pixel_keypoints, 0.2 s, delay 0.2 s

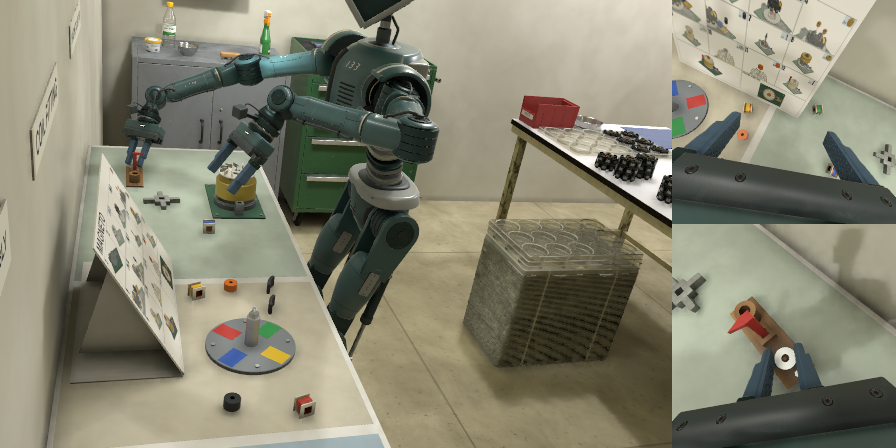R -600 -186 2005, -25 95 -20, -96 -22 16, 26. L -244 -102 1464, -64 77 4, -48 -45 75, 108. Base. Camera 1649, 14 -90 -42

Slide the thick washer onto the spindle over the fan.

R321337494312393495306391493 L422365500
